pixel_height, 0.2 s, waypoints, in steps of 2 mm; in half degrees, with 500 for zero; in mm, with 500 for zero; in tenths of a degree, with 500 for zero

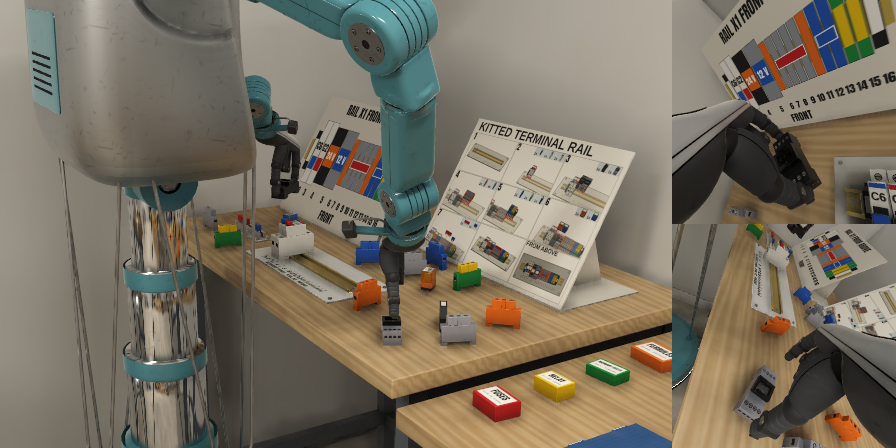R 89 515 1383, 0 100 0, 2 0 100, 61, tips 15 -5 124, 15 98 125, 6 44 74. L -107 451 1892, -1 100 0, -39 0 -92, 45, tips 15 -4 125, 15 -85 125, 6 -45 63. Base. Camera 1402, 0 27 96, 100 0 0

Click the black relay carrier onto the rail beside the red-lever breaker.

R392297444500501500499t500500500i500500500m500500500 L295194475500549499485t501473498i502526497m500500500 B500500500
